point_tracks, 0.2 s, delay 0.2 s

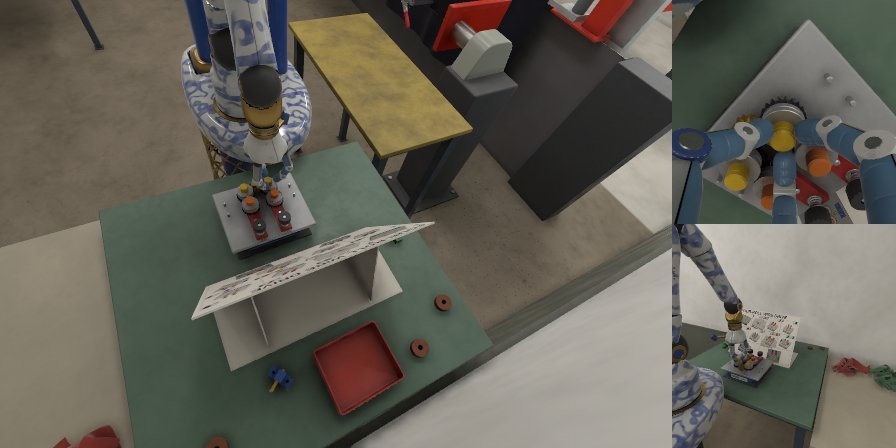R -164 -113 771, -12 52 84, 63 70 -34, 20, tips 0 -17 145, 15 9 145, -16 10 146. Base. Camera 725, 12 -51 -85
0: (264.3, 139.9, 0.669)
1: (263.0, 171.4, 0.778)
2: (272.1, 182.0, 0.764)
3: (0.000, -0.017, 0.145)
4: (0.015, 0.009, 0.145)
5: (-0.016, 0.010, 0.146)
base: (0.000, 0.000, 0.000)

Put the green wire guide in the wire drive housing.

0: (265.1, 136.0, 0.660)
1: (262.3, 166.7, 0.770)
2: (274.4, 180.9, 0.752)
3: (0.000, -0.024, 0.146)
4: (0.020, 0.012, 0.146)
5: (-0.021, 0.012, 0.146)
